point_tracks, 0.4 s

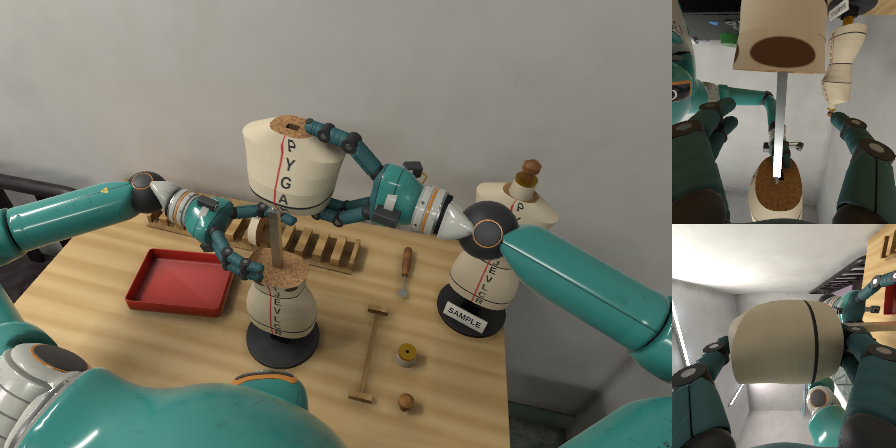R -29 -73 615, -91 -34 24, -7 69 72, 105, tips 0 -65 145, 12 56 146, -12 57 146. L -106 33 756, 92 37 -11, 35 -65 67, 106, tips 0 62 145, 12 -61 147, -12 -61 147. Base. Camera 834, 5 -71 -70
0: (397.7, 198.3, 0.586)
1: (315.2, 129.8, 0.570)
2: (312.1, 202.4, 0.660)
3: (0.000, -0.065, 0.145)
4: (0.012, 0.056, 0.146)
5: (-0.012, 0.057, 0.146)
10: (205.9, 216.1, 0.770)
11: (286.6, 218.2, 0.799)
12: (252.9, 270.5, 0.714)
13: (0.000, 0.062, 0.145)
14: (0.012, -0.061, 0.147)
15: (-0.012, -0.061, 0.147)
base: (0.000, 0.000, 0.000)

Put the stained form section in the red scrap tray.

0: (445.5, 193.8, 0.559)
1: (370.5, 115.3, 0.557)
2: (357.3, 181.9, 0.638)
3: (0.000, -0.050, 0.147)
4: (0.012, 0.042, 0.148)
5: (-0.012, 0.043, 0.147)
10: (209.5, 211.9, 0.758)
11: (285.8, 228.1, 0.808)
12: (254.9, 276.4, 0.729)
13: (0.000, 0.057, 0.148)
14: (0.012, -0.052, 0.148)
15: (-0.012, -0.052, 0.148)
